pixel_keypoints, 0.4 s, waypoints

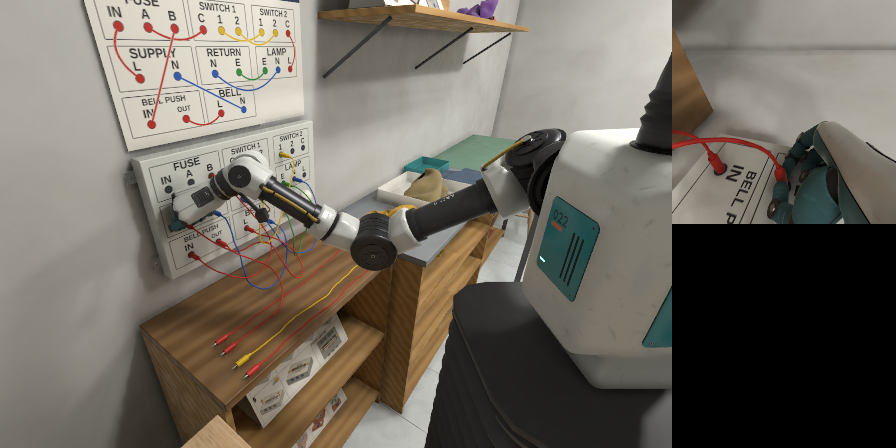R -359 2 792, -60 37 71, -61 37 -70, 2, tips 19 34 106, 19 56 108, 7 45 63, -10 43 56, -22 42 51. Base. Camera 1404, 0 -88 -47

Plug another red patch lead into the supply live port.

R369473492358500496347508490t500497500i499504500m500500502r500499502l500500500 B499500500
